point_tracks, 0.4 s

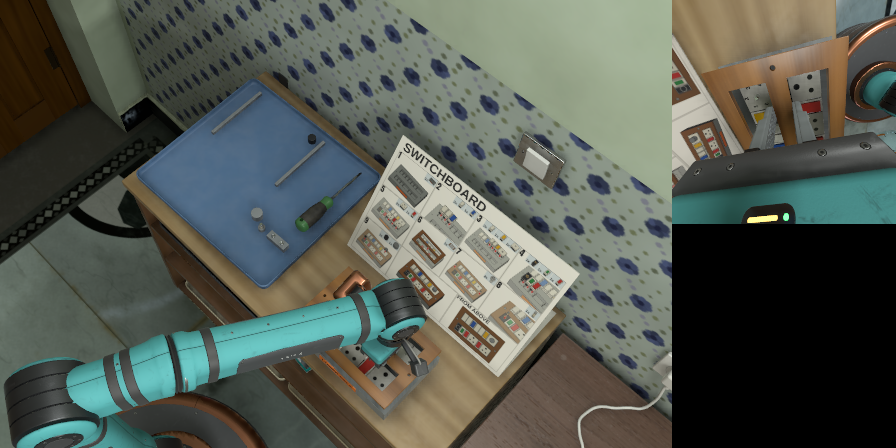R 99 246 1470, 0 47 88, -71 62 -34, 24. Camera 1500, 0 -47 -88
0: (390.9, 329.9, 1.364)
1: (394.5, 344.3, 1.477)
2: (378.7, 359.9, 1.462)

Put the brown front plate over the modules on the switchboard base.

0: (392.5, 332.4, 1.368)
1: (391.6, 350.6, 1.477)
2: (384.5, 357.7, 1.470)
